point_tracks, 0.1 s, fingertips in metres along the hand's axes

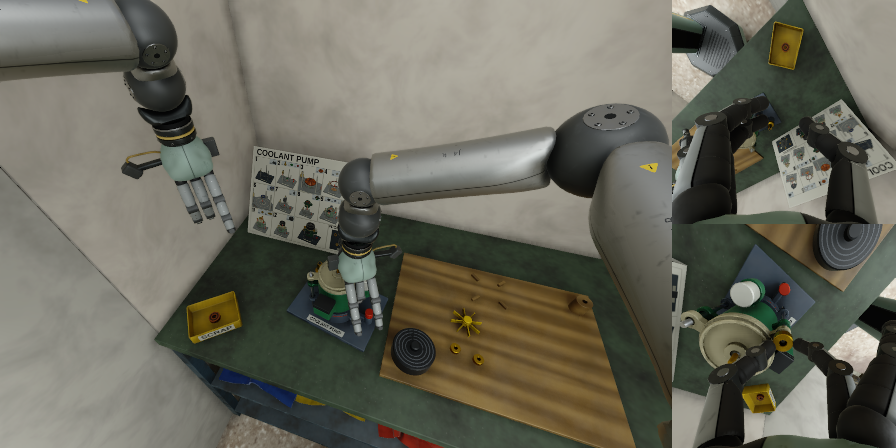R 39 149 684, -1 70 71, 28 69 -67, 20, tips 0 -19 146, 23 102 129, 0 18 148, -23 103 129. L -260 -39 594, 0 71 71, -51 -61 61, 35, tips 0 27 145, 23 -26 146, 0 -26 146, -23 -103 129. Base. Head -1 45. Camera 1620, 0 -70 -71
0: (354.8, 255.4, 0.599)
1: (349.1, 281.0, 0.698)
2: (354.6, 295.4, 0.671)
3 thumb: (0.000, -0.019, 0.146)
4 index: (0.023, 0.102, 0.129)
5 middle: (0.000, 0.018, 0.148)
6 ring: (-0.023, 0.103, 0.129)
10: (183.3, 150.9, 0.509)
11: (201.7, 196.0, 0.611)
12: (208.3, 211.8, 0.577)
13 thumb: (0.000, 0.027, 0.145)
14 index: (0.023, -0.026, 0.146)
15 middle: (0.000, -0.026, 0.146)
16 ring: (-0.023, -0.103, 0.129)
base: (0.000, 0.000, 0.000)
head: (-0.019, 0.786)

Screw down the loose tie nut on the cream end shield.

0: (355.4, 255.7, 0.600)
1: (353.1, 284.1, 0.694)
2: (351.5, 293.0, 0.677)
3 thumb: (0.000, -0.018, 0.145)
4 index: (0.023, 0.102, 0.130)
5 middle: (0.000, 0.015, 0.147)
6 ring: (-0.023, 0.102, 0.130)
10: (183.4, 150.9, 0.510)
11: (201.7, 196.0, 0.611)
12: (208.4, 211.8, 0.578)
base: (0.000, 0.000, -0.001)
